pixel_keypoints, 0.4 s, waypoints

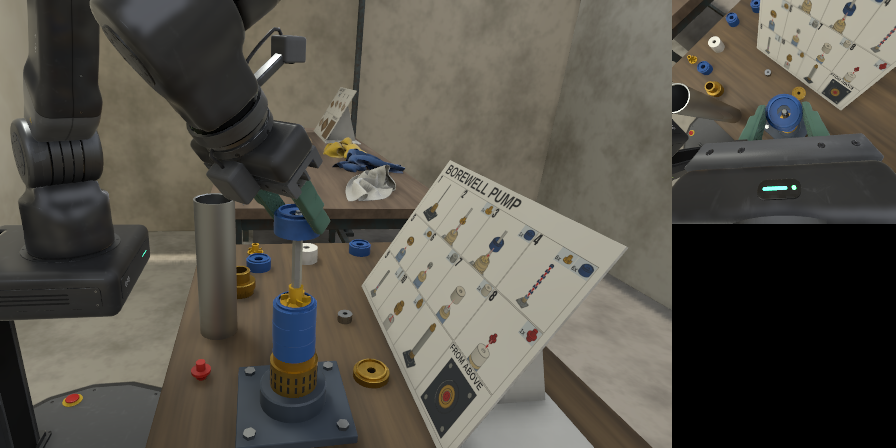R -43 -11 468, 33 57 75, 81 25 -54, 51. Base. Camera 1129, 6 -94 -33

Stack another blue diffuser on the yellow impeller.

R406475560440557542479581556 B500500500
